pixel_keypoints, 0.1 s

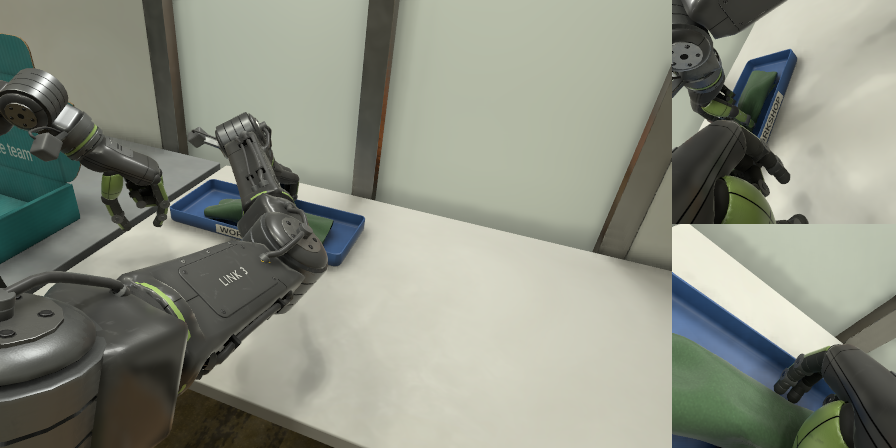R -133 -22 929, -6 85 53, 40 -46 79, 52, tips 15 13 125, 24 80 126, 6 81 126, -10 40 66, -21 39 59. L -307 -4 745, -6 85 53, -93 14 -34, 18, tips 15 -24 124, 15 -70 125, 7 -44 74, -10 -40 66, -21 -39 60. Base. Camera 499, 6 -85 -52

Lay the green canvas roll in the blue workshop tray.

R432396499423492499442467499t500500500i500500500m500500500r500500500l500500500 L294390500292497499321492501t500500500i500500500m500500500r500500500l500500500 B500500500
